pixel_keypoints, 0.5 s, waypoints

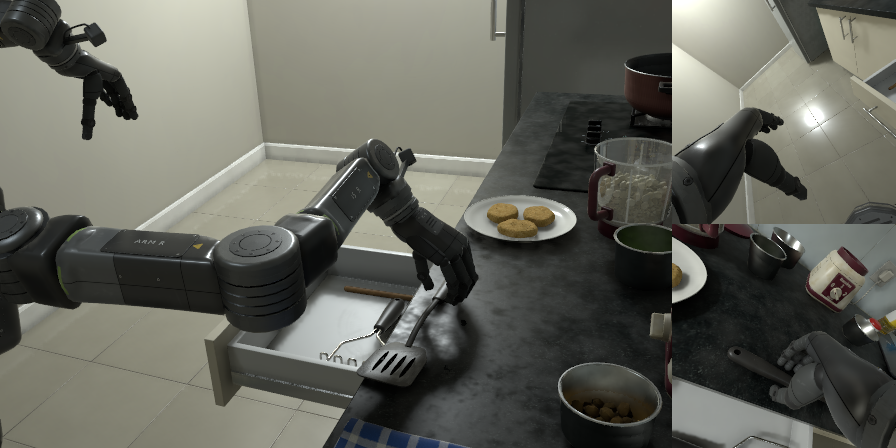R 168 95 1094, 12 85 51, 88 15 -45, 33, tips 15 21 125, 21 69 126, 4 69 126, -13 71 122, -28 71 109. L -396 -177 1241, 7 90 42, -39 41 -82, 96, tips 15 12 123, 21 -106 124, 4 -106 125, -13 -107 122, -28 -104 102. Camera 715, -7 -90 -42

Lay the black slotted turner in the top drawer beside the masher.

R603497502599594496614598508t500509500i500488500m500489500r500488500l501490500 L260245500
